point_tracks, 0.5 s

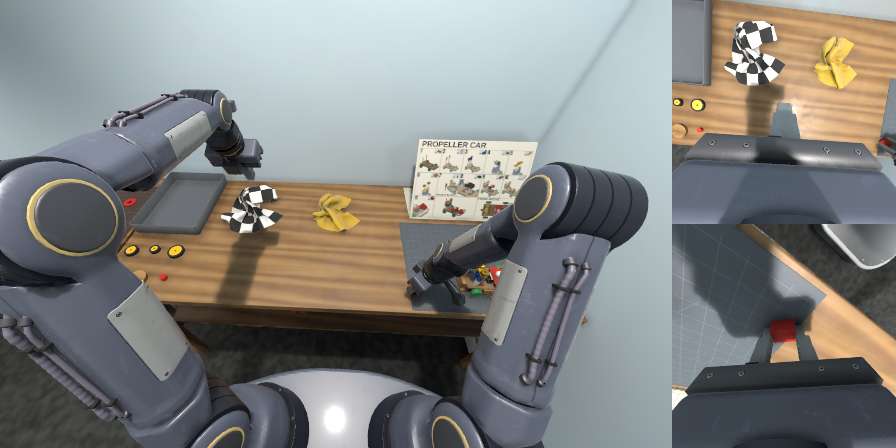R 249 197 779, -13 51 85, -82 42 -38, 32. L -225 -130 648, 2 31 95, 100 3 -3, 0. Base. Camera 728, 0 -67 -75
0: (431.7, 272.5, 0.678)
1: (419.8, 281.4, 0.789)
2: (408.4, 289.9, 0.770)
10: (229.5, 145.7, 0.534)
11: (252.8, 173.5, 0.648)
12: (245.2, 173.3, 0.649)
base: (0.000, 0.000, 0.000)

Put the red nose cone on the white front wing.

0: (433.4, 268.9, 0.667)
1: (421.0, 278.3, 0.778)
2: (410.0, 286.8, 0.759)
10: (239.1, 149.4, 0.534)
11: (261.2, 176.7, 0.648)
12: (253.8, 176.3, 0.649)
